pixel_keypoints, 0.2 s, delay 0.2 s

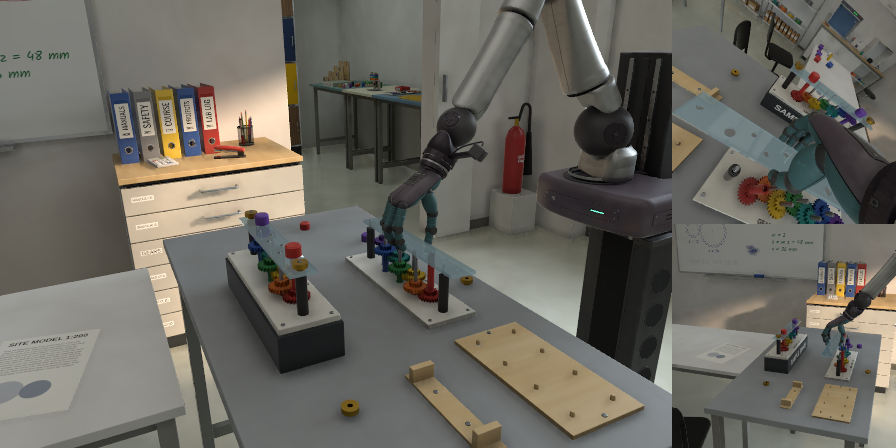R 152 33 1027, 7 96 26, -91 17 -38, 45, tips 16 16 124, 21 76 125, 4 76 125, -13 76 122, -28 73 109. Base. Camera 532, -4 -94 -34

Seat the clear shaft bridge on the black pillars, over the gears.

R566413586578494580557499587t500515498i500492499m500495499r500498500l500500500 B500500500
